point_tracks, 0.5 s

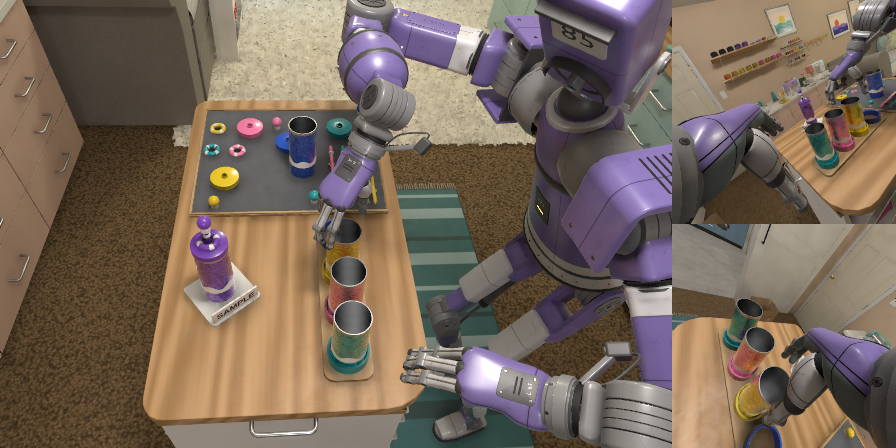R 16 1 896, -5 64 77, -66 56 -51, 86, tips 15 -4 124, 24 97 126, 6 97 126, -10 40 65. L 152 201 660, -33 34 88, 87 47 14, 96, tips 15 12 123, 21 -106 124, 4 -106 125, -13 -107 122. Base. Camera 849, 5 -64 -76
0: (348.3, 175.2, 0.804)
1: (362.5, 207.3, 0.922)
2: (324.1, 240.5, 0.869)
3: (0.015, -0.004, 0.124)
4: (0.024, 0.097, 0.126)
5: (0.006, 0.097, 0.126)
6: (-0.010, 0.040, 0.065)
10: (509.2, 368.8, 0.555)
11: (487.5, 395.3, 0.669)
12: (413.7, 357.2, 0.652)
13: (0.015, 0.012, 0.123)
14: (0.021, -0.106, 0.124)
15: (0.004, -0.106, 0.125)
16: (-0.013, -0.107, 0.122)
base: (0.000, 0.000, 0.000)

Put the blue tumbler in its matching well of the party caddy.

0: (330.7, 125.4, 0.848)
1: (348.2, 163.7, 0.965)
2: (306.8, 189.5, 0.915)
10: (509.1, 368.6, 0.555)
11: (487.4, 395.2, 0.669)
12: (413.6, 357.1, 0.652)
